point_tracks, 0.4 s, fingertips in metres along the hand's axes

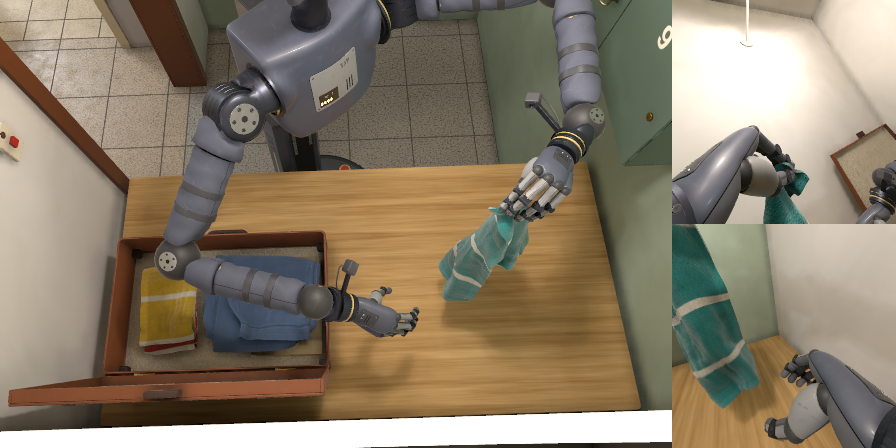R 146 176 1177, 54 -16 83, 73 59 -36, 60, tips 15 9 124, 21 84 125, 4 84 125, -13 84 122, -27 86 109. L 305 -31 919, -61 74 29, 21 -20 96, 0, tips 16 -40 125, 22 -54 127, 7 -51 125, -12 -47 122, -27 -49 109. Base. Camera 1402, -2 -35 -94
0: (374.0, 317.5, 1.078)
1: (386.0, 289.7, 1.191)
2: (413.3, 312.4, 1.162)
3 thumb: (0.015, 0.009, 0.124)
4 index: (0.021, 0.084, 0.125)
5 middle: (0.004, 0.084, 0.125)
6 ring: (-0.013, 0.084, 0.122)
7 little: (-0.027, 0.086, 0.109)
10: (557.6, 152.6, 0.884)
11: (507.0, 204.4, 0.929)
12: (508.2, 206.3, 0.910)
13 thumb: (0.016, -0.040, 0.125)
14 index: (0.022, -0.054, 0.127)
15 middle: (0.007, -0.051, 0.125)
16 ring: (-0.012, -0.047, 0.122)
17 little: (-0.027, -0.049, 0.109)
base: (0.000, 0.000, 0.000)

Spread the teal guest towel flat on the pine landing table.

0: (373.4, 326.9, 1.104)
1: (386.3, 292.9, 1.210)
2: (412.7, 316.4, 1.187)
6 ring: (-0.013, 0.085, 0.122)
10: (558.7, 146.3, 0.889)
11: (501.4, 190.9, 0.938)
12: (501.4, 192.0, 0.919)
13 thumb: (0.022, -0.085, 0.096)
14 index: (0.018, -0.024, 0.111)
15 middle: (0.005, -0.039, 0.118)
17 little: (-0.028, -0.050, 0.109)
base: (0.000, 0.000, 0.001)
